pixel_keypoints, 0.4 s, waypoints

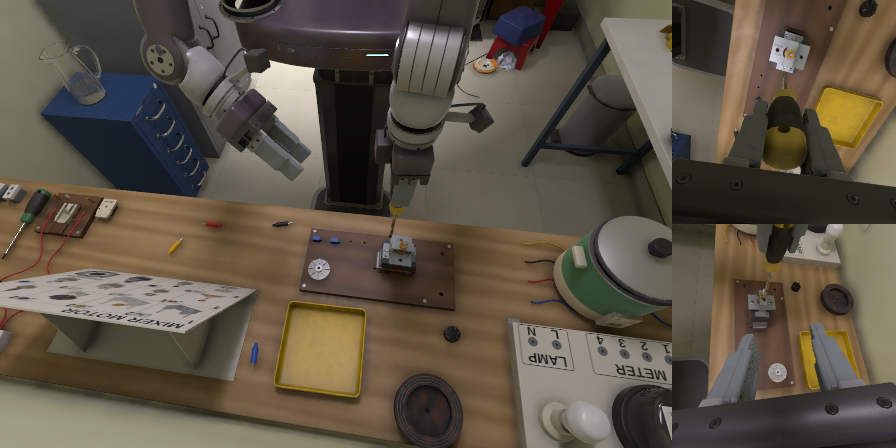R -63 -101 538, 73 60 34, -13 60 -79, 50. L 103 -56 535, 3 51 86, -4 86 -51, 33. Base. Camera 738, -4 -50 -87

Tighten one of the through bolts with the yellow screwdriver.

R399328499465393499455423499 L586352462575446487567435452 B500500500
